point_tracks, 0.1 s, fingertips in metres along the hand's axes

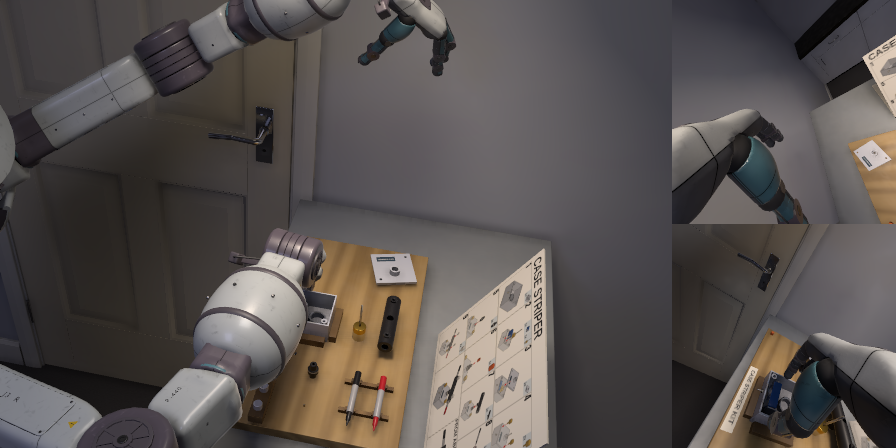R -68 137 1509, -6 73 68, 30 -64 71, 41, tips 21 16 153, 22 100 155, 8 54 93. L 123 -301 1469, -27 52 81, -95 -4 -30, 119, tips 21 14 152, 30 -130 154, 6 -130 154. Base. Camera 1157, 6 -78 -63
0: (300.9, 250.7, 1.427)
1: (293.7, 306.8, 1.487)
2: (304.3, 284.4, 1.530)
3 thumb: (0.021, 0.016, 0.153)
4 index: (0.022, 0.100, 0.155)
5 middle: (0.008, 0.054, 0.093)
10: (425.3, 12.8, 1.372)
11: (366.2, 56.6, 1.449)
12: (436.1, 64.0, 1.490)
13 thumb: (0.021, 0.014, 0.152)
14 index: (0.030, -0.130, 0.154)
15 middle: (0.006, -0.130, 0.154)
base: (0.000, 0.000, 0.000)

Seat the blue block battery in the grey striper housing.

0: (300.3, 252.9, 1.429)
1: (294.5, 309.5, 1.488)
2: (302.5, 285.5, 1.533)
3 thumb: (0.022, 0.014, 0.153)
4 index: (0.022, 0.101, 0.155)
10: (425.2, 12.7, 1.372)
11: (366.1, 56.5, 1.449)
12: (436.0, 63.9, 1.490)
13 thumb: (0.021, 0.013, 0.152)
